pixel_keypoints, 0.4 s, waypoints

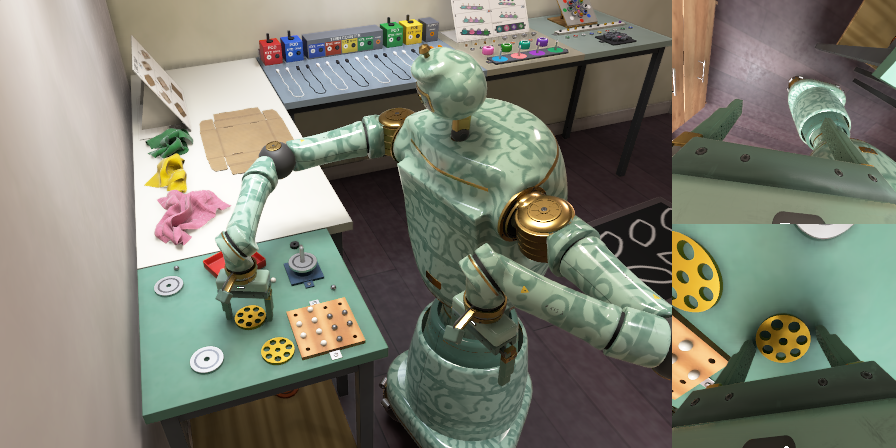R -201 210 1270, 3 81 59, -100 -2 9, 85. L 262 238 994, 11 78 62, -50 -50 71, 110. Base. Camera 924, -4 -81 -59

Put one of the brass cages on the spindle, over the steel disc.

R406575500431634500395632499 L647626501619659500668731501 B500500500
